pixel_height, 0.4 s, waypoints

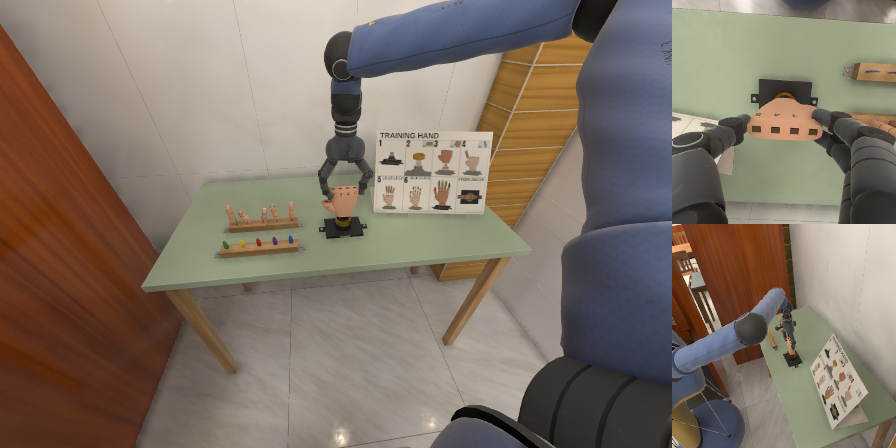R 26 401 654, 0 100 -1, -99 0 -12, 79, tips 0 -54 176, 15 46 178, -15 50 178. Base. Head -18 39. Camera 562, 0 64 77, 100 0 0

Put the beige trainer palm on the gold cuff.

R344192150500500500485t500534493i500475495m500469494 B500500500 E501500
